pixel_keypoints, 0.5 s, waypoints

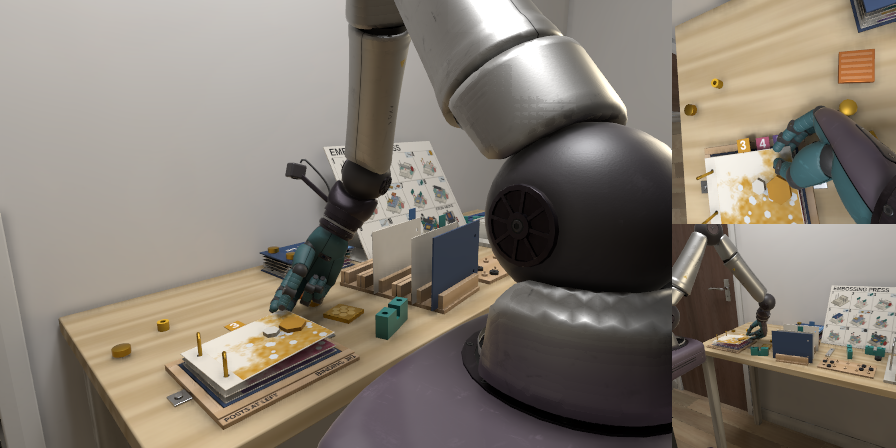R -81 121 644, -41 71 -57, -28 50 82, 8, tips 14 38 123, 23 58 125, 5 64 126, -10 42 58, -22 41 53. Base. Camera 298, -3 -98 -21

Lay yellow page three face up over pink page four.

R480530505448610498444624514t501493501i500510500m503502498r500499506l501498506 B500500500
